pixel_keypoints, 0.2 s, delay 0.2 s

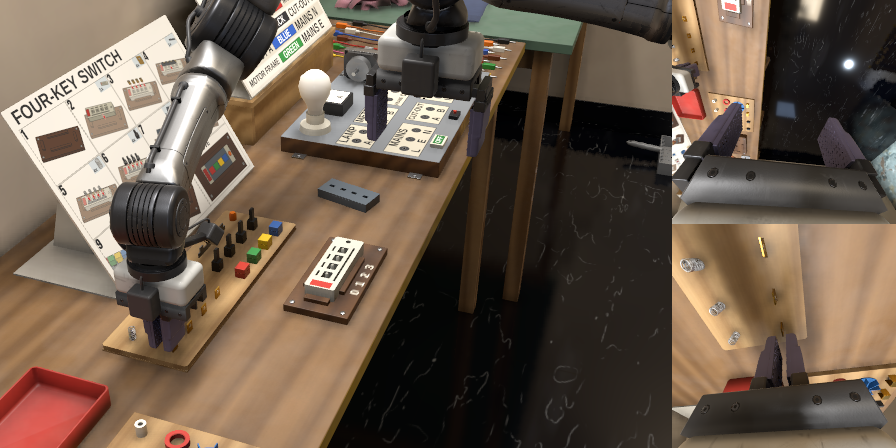R -211 136 1070, 0 85 53, 94 18 -29, 9. L 93 -96 886, 0 85 53, 94 18 -29, 94. Base. Camera 1528, 0 -85 -53

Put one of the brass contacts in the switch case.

R323561509321672509344681507 L595191500 B500500500
